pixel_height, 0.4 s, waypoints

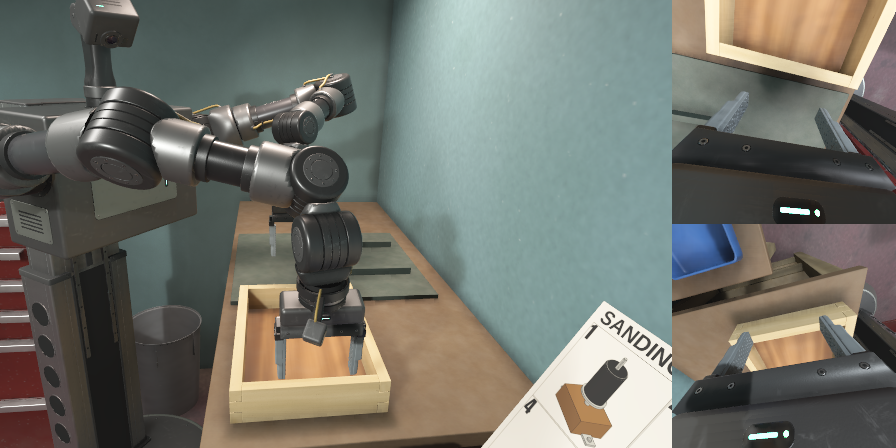R -6 406 546, -2 99 13, -99 1 -16, 94. L -75 407 984, 3 99 -14, -99 0 -16, 94. Base. Camera 538, 2 32 95, 100 -5 0

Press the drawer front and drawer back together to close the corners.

R319326204500500500516 L295219203501500500516 B500500500
